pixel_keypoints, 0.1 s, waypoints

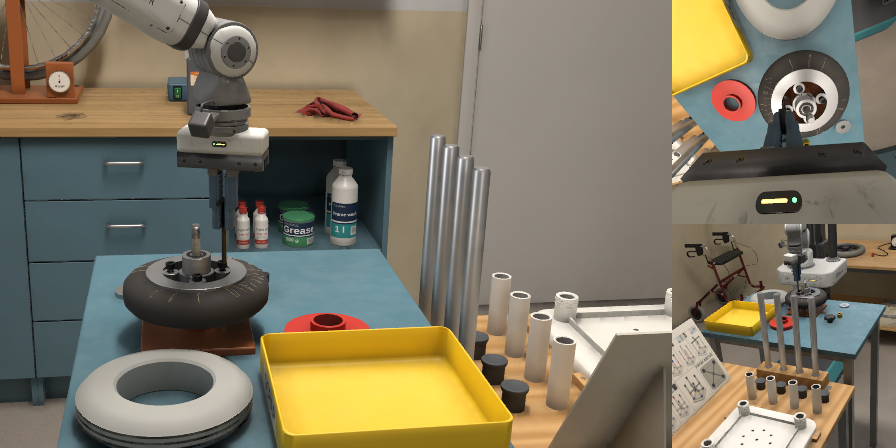R -148 -7 1195, -3 95 31, -99 -6 8, 5. Base. Camera 534, 4 -95 -30

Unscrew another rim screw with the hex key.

R387359493393495490381490497 B500500500
